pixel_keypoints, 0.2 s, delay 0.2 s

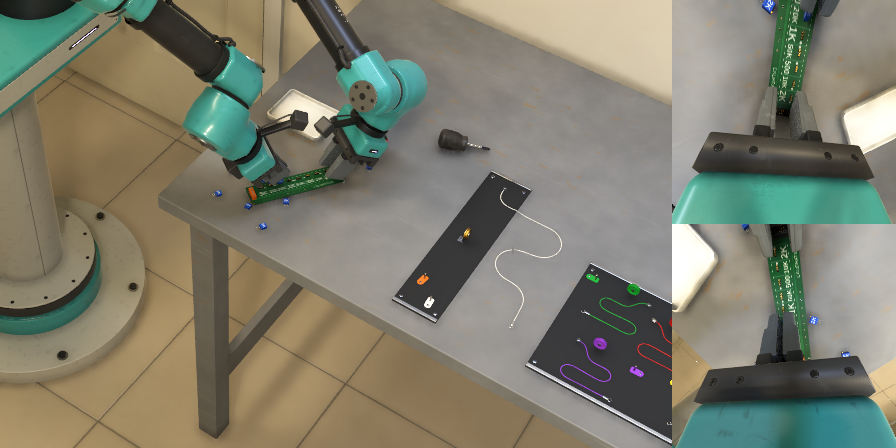R -101 -89 1887, 46 37 81, 38 74 -55, 4. L -3 -99 1925, -54 66 53, -39 -75 54, 19. Camera 1416, 7 -65 -75

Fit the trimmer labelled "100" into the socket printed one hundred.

R402379503437418502441430503 L536339500494402499501422501
